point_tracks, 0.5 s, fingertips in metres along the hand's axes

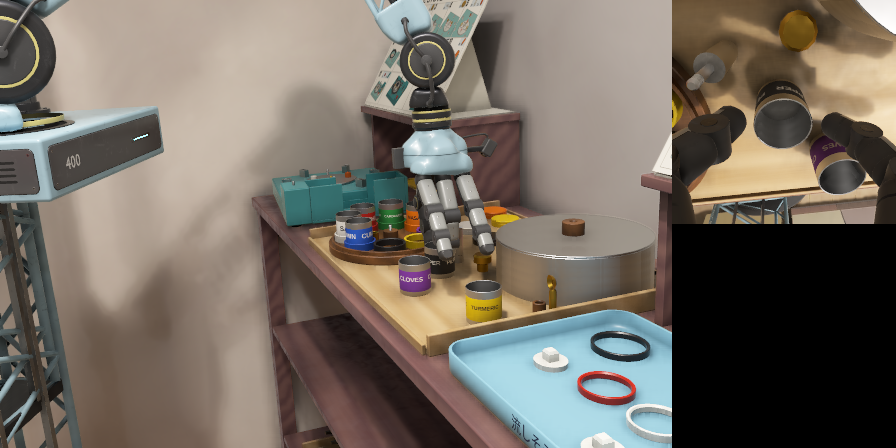R 162 26 1153, 9 98 19, 17 18 -97, 60, tips 0 -42 176, 30 125 157, 0 41 178, -30 124 157. Camera 402, -7 -96 -26
0: (433.6, 163.6, 1.130)
1: (430.6, 234.4, 1.192)
2: (446.4, 244.5, 1.114)
3 thumb: (0.000, -0.042, 0.176)
4 index: (0.030, 0.125, 0.157)
5 middle: (0.000, 0.041, 0.178)
6 ring: (-0.030, 0.124, 0.157)

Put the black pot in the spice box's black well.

0: (433.6, 167.4, 1.131)
1: (432.4, 239.1, 1.185)
2: (444.6, 247.1, 1.125)
3 thumb: (0.000, -0.031, 0.175)
4 index: (0.030, 0.122, 0.160)
5 middle: (0.000, 0.027, 0.177)
6 ring: (-0.030, 0.122, 0.159)
